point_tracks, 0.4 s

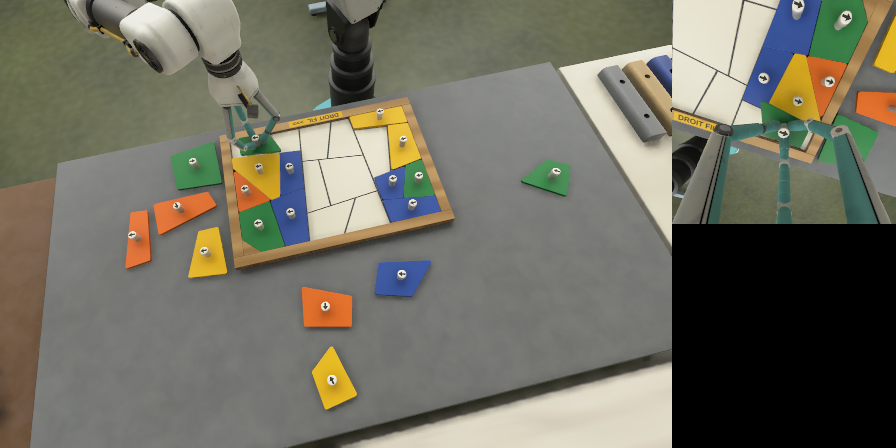R -173 -182 763, 4 39 92, -100 6 2, 10, tips 0 -12 199, 9 6 198, -9 6 198. Base. Camera 700, -4 -38 -92
0: (239.0, 100.3, 0.652)
1: (262.1, 139.0, 0.763)
2: (248.3, 139.9, 0.763)
3: (0.000, -0.012, 0.199)
4: (0.009, 0.006, 0.198)
5: (-0.009, 0.006, 0.198)
base: (0.000, 0.000, 0.000)

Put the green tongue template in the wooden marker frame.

0: (227.0, 99.3, 0.681)
1: (248.4, 136.4, 0.792)
2: (239.6, 137.1, 0.792)
3: (0.000, -0.008, 0.197)
4: (0.005, 0.002, 0.197)
5: (-0.005, 0.004, 0.196)
